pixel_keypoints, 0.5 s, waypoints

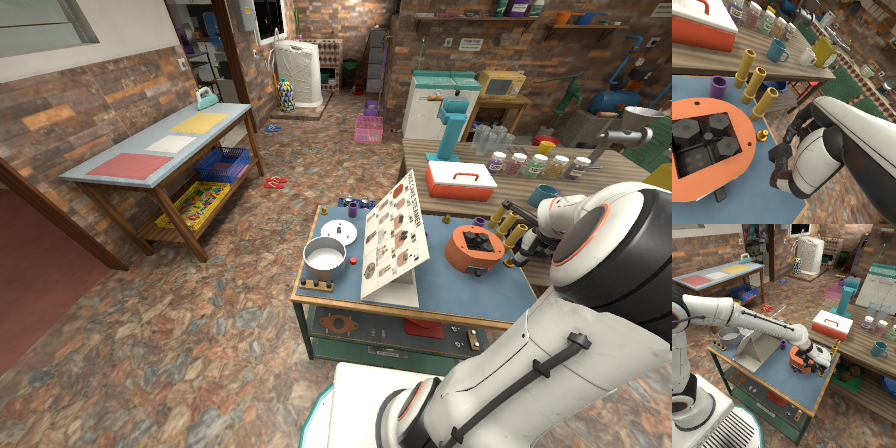R 610 110 729, 0 71 70, 89 -33 33, 13, tips 25 42 155, 26 88 156, 9 64 89, -14 61 79, -31 59 72. Base. Camera 730, 0 -71 -71

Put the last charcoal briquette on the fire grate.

R704502474680545475680538478t501516493i502485493m500499500r500500500l501500500 B500500500
